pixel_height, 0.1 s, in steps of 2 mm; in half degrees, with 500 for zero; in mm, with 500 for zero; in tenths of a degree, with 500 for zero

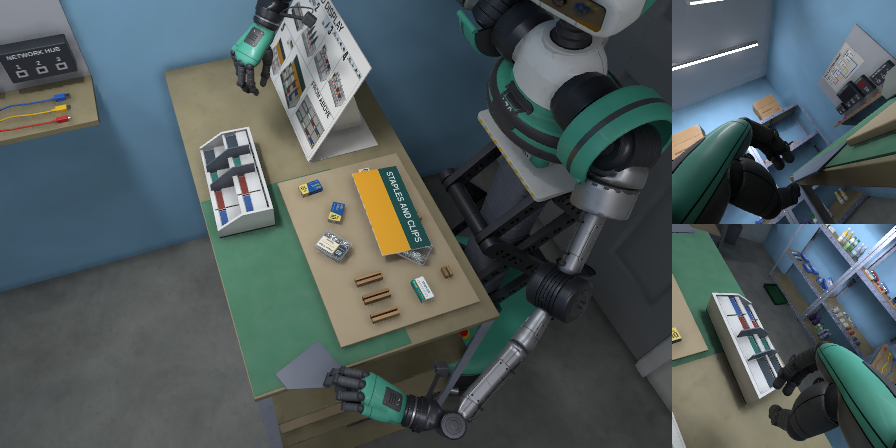R -158 877 999, -1 100 -1, -62 -1 -78, 17, tips 15 31 124, 23 63 125, 7 63 125, -10 40 66, -21 38 59. L 28 1046 349, -83 51 23, 49 86 -15, 23, tips 15 -28 124, 24 -66 125, 6 -66 126, -10 -40 66, -21 -39 60. Base. Camera 1926, 2 82 57, 100 -3 0

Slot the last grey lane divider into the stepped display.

R257084524500500500501t500500500i500500500m500500500r500500500l501500499 L335386433500500499500t500500500i500500500m500500499r500500500l500500500 B500500500
